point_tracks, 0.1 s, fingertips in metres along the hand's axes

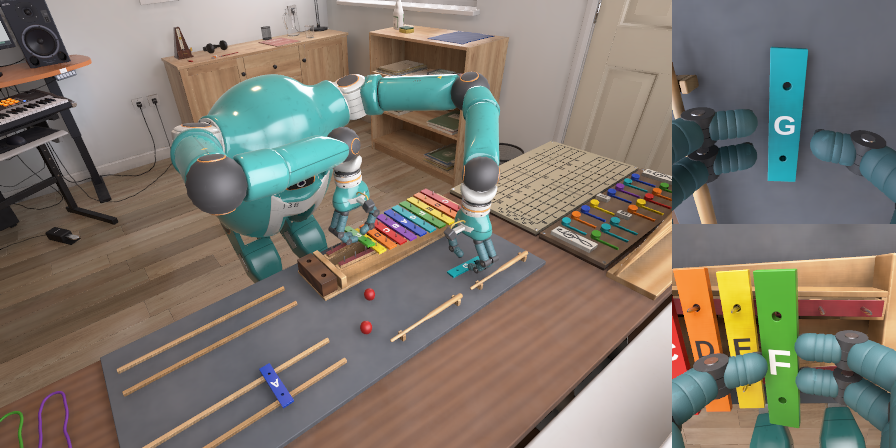R 51 31 946, 16 83 53, -82 41 -40, 16, tips 0 -19 130, 12 14 131, -12 14 131. L 310 91 943, 7 82 57, -50 -47 73, 31, tips 0 24 129, 12 -23 130, -12 -24 130. Base. Camera 662, -7 -82 -57
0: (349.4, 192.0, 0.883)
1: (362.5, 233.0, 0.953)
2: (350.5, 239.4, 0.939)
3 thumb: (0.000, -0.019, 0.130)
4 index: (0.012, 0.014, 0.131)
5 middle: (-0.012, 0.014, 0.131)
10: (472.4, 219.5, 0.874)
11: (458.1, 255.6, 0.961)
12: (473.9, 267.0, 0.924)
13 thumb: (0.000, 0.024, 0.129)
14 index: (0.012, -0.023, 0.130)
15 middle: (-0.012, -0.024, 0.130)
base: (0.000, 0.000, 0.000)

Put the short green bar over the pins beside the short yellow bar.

0: (348.6, 193.9, 0.880)
1: (360.0, 234.8, 0.951)
2: (353.3, 238.7, 0.944)
3 thumb: (0.000, -0.014, 0.127)
4 index: (0.012, 0.012, 0.131)
5 middle: (-0.012, 0.011, 0.130)
10: (472.5, 219.5, 0.874)
11: (458.1, 255.6, 0.961)
12: (474.0, 267.1, 0.924)
